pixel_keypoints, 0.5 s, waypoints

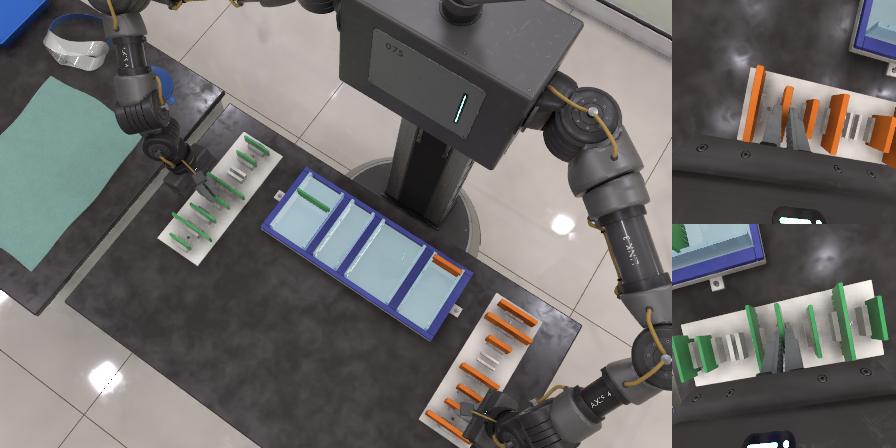R -287 -67 1507, 35 53 77, -56 78 -28, 5. L 265 388 1358, -37 6 93, 56 -78 27, 9. Base. Camera 1454, 1 -32 -95

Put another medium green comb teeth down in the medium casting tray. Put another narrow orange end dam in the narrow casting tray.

R364411462398447465393456467 L649757473619728475614740477 B500500500
